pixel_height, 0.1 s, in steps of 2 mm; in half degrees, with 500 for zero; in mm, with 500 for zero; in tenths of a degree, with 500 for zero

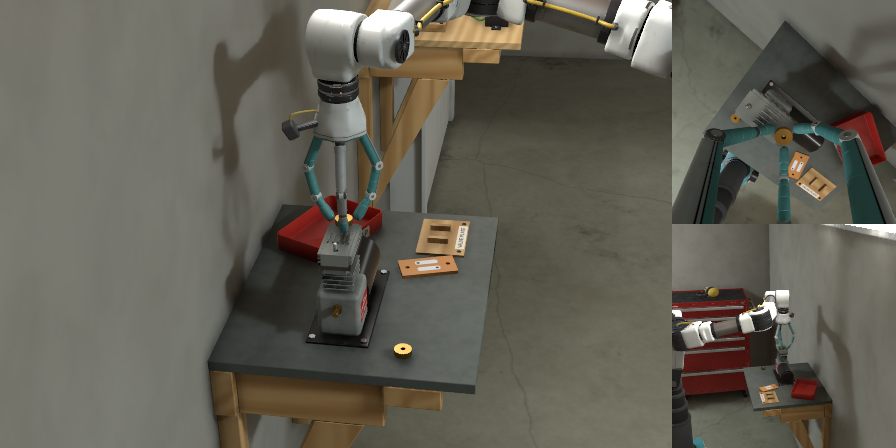R -20 853 1498, 0 100 0, 2 0 100, 34, tips 0 -23 200, 20 11 199, -20 12 199. Base. Camera 1832, -2 50 87, 100 4 0

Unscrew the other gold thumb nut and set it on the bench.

R343217490500504500499t500500500i500500500m500500500
